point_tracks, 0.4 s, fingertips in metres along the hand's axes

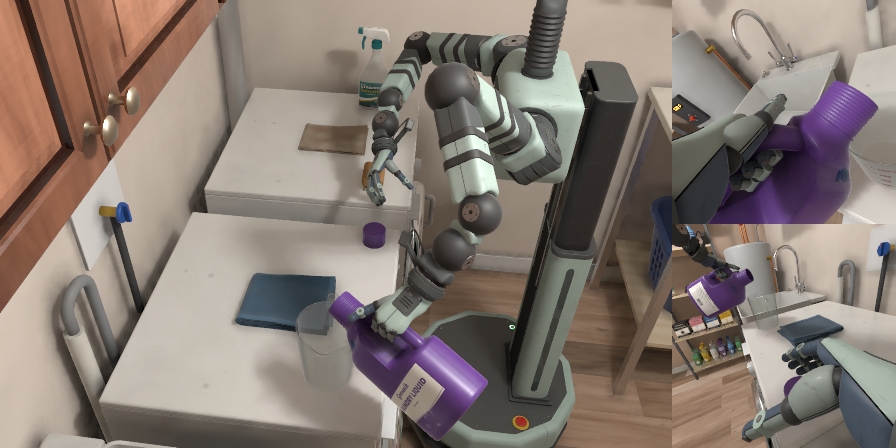R 145 -77 1579, 51 84 -19, -79 38 -48, 79, tips 13 -7 104, 18 84 105, 3 85 105, -11 85 102. L 77 189 1114, -21 65 73, 69 -44 58, 0, tips 56 -80 66, 18 -29 55, 5 -27 50, -10 -26 48. Camera 1068, 0 -77 -64
0: (368.7, 151.3, 1.601)
1: (409.4, 184.4, 1.602)
2: (379.2, 198.7, 1.555)
3 thumb: (0.013, -0.007, 0.104)
4 index: (0.018, 0.084, 0.105)
5 middle: (0.003, 0.085, 0.105)
6 ring: (-0.011, 0.085, 0.102)
10: (399.4, 293.3, 1.026)
11: (383.5, 329.8, 1.120)
12: (376.0, 336.0, 1.108)
13 thumb: (0.056, -0.080, 0.066)
14 index: (0.018, -0.029, 0.055)
15 middle: (0.005, -0.027, 0.050)
16 ring: (-0.010, -0.026, 0.048)

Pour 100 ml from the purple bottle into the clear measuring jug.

0: (369.0, 150.9, 1.602)
1: (409.6, 183.9, 1.603)
2: (379.5, 198.1, 1.556)
3 thumb: (0.013, -0.007, 0.105)
4 index: (0.018, 0.085, 0.106)
10: (397.5, 287.7, 1.025)
11: (385.0, 327.4, 1.117)
12: (377.4, 333.6, 1.105)
13 thumb: (0.053, -0.081, 0.067)
14 index: (0.018, -0.031, 0.051)
15 middle: (0.004, -0.032, 0.045)
16 ring: (-0.010, -0.030, 0.040)
